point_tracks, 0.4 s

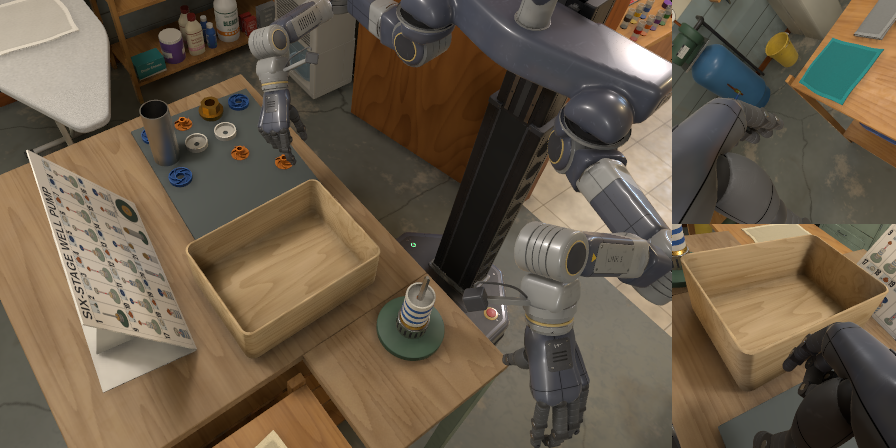R -87 -175 1318, 37 64 68, -28 77 -57, 43, tips 15 7 124, 15 86 126, 6 43 74, -10 40 66, -22 39 60. L 267 247 817, -4 58 82, -21 -80 56, 96, tips 15 12 123, 21 -106 124, 4 -106 125, -13 -107 122, -28 -104 102. Base. Camera 1126, 5 -58 -81
0: (273.5, 105.9, 1.237)
1: (301.0, 137.2, 1.336)
2: (292.3, 156.2, 1.300)
3: (0.015, 0.007, 0.124)
4: (0.015, 0.086, 0.126)
5: (0.006, 0.043, 0.074)
6: (-0.010, 0.040, 0.066)
7: (-0.022, 0.039, 0.060)
10: (552.8, 365.2, 0.720)
11: (507.8, 358.8, 0.850)
12: (539.8, 438.5, 0.785)
13: (0.015, 0.012, 0.123)
14: (0.021, -0.106, 0.124)
15: (0.004, -0.106, 0.125)
16: (-0.013, -0.107, 0.122)
17: (-0.028, -0.104, 0.102)
base: (0.000, 0.000, 0.000)

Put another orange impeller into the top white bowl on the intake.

0: (255.8, 98.2, 1.313)
1: (282.9, 127.3, 1.414)
2: (275.2, 145.5, 1.378)
4: (0.015, 0.087, 0.125)
5: (0.006, 0.043, 0.073)
7: (-0.021, 0.039, 0.060)
10: (552.6, 365.2, 0.719)
11: (507.7, 358.8, 0.850)
12: (539.7, 438.5, 0.785)
